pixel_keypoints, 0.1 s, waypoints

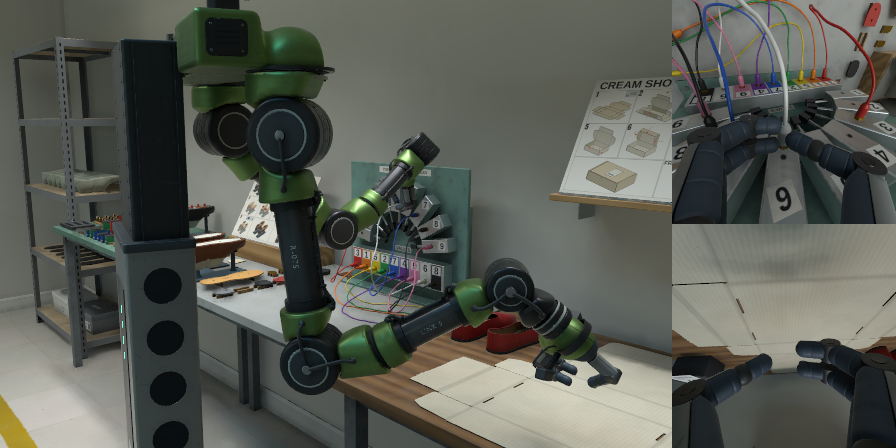R 415 266 1039, 42 73 54, -70 -12 71, 23, tips 0 -20 130, 12 20 130, -12 20 130. L 189 -52 1867, -4 83 56, -56 -48 68, 4, tips 0 10 126, 12 -11 131, -12 -12 132. Base. Camera 564, -1 -99 -17

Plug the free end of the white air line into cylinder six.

R729668499758740498730728501t500499500i500500500m500500500 L565423500561471501564475505t500483488i500516488m500518488 B500500500
